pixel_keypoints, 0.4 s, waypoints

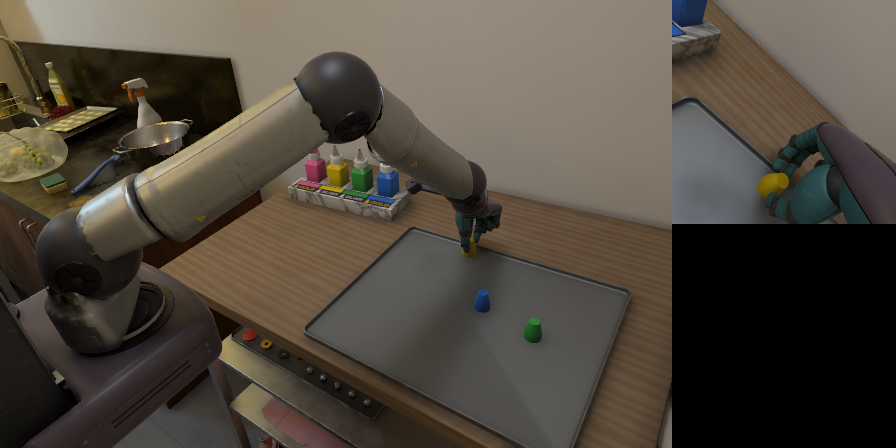R 283 35 996, 13 82 56, 49 -54 68, 24, tips 15 26 124, 24 65 126, 6 65 126, -10 40 66, -21 39 59. Base. Camera 627, -11 -84 -53

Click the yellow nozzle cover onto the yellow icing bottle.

R634455504630531511634523497t500505500i500492500m500492500r500500500l500500500 B500500501
